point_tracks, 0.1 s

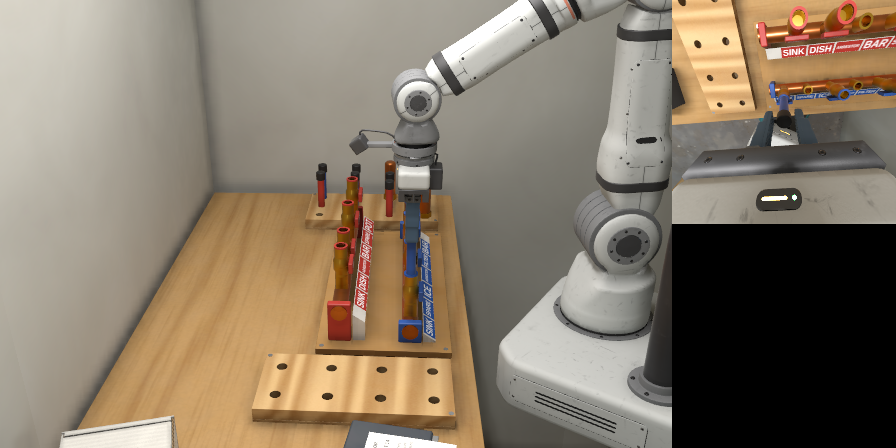R 124 9 1216, 2 90 43, 9 -43 90, 30. Base. Camera 749, -2 -90 -43
0: (413.0, 159.6, 1.164)
1: (410.9, 235.4, 1.194)
2: (410.8, 222.0, 1.238)
base: (0.000, 0.000, 0.000)

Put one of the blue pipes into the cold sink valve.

0: (413.4, 153.6, 1.160)
1: (411.5, 229.7, 1.190)
2: (411.3, 216.4, 1.235)
